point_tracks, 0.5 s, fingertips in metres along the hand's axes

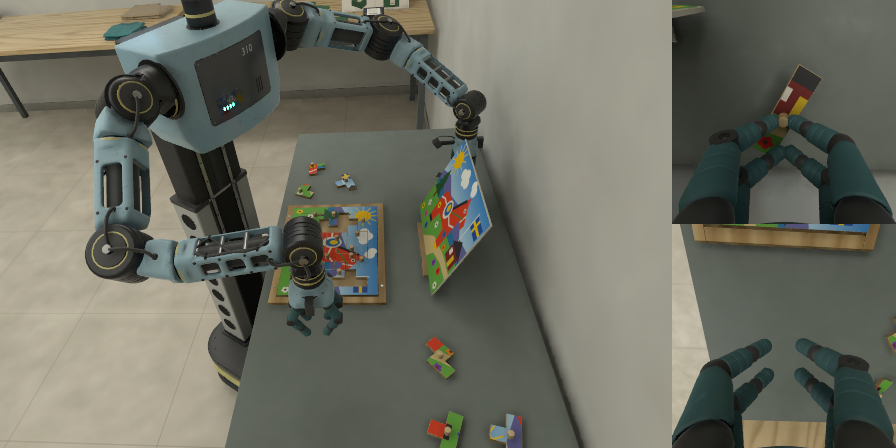R -37 195 876, 8 74 66, 100 -5 -6, 24, tips 18 -20 131, 19 20 131, -19 19 131, -19 -19 131. L 374 -149 1317, 9 74 66, 3 -67 74, 6, tips 19 10 131, 19 -12 131, -19 -5 128, -19 7 129. Base. Camera 855, -8 -74 -67
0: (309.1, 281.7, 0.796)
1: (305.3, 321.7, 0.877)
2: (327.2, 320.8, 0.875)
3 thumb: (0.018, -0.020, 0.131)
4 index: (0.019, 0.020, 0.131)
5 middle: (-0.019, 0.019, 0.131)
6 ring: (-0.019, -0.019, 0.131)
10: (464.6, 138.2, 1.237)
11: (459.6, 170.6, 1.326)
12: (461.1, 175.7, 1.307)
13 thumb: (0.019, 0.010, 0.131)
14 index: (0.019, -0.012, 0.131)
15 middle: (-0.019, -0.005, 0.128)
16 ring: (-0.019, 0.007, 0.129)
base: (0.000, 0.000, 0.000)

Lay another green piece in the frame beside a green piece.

0: (308.8, 281.6, 0.796)
1: (305.1, 321.6, 0.877)
2: (327.1, 320.7, 0.875)
5 middle: (-0.019, 0.019, 0.130)
6 ring: (-0.019, -0.020, 0.131)
10: (411.2, 138.9, 1.233)
11: (411.5, 172.2, 1.318)
12: (408.2, 175.7, 1.307)
13 thumb: (0.019, -0.001, 0.125)
14 index: (0.019, 0.005, 0.122)
15 middle: (-0.019, 0.006, 0.123)
16 ring: (-0.019, -0.004, 0.123)
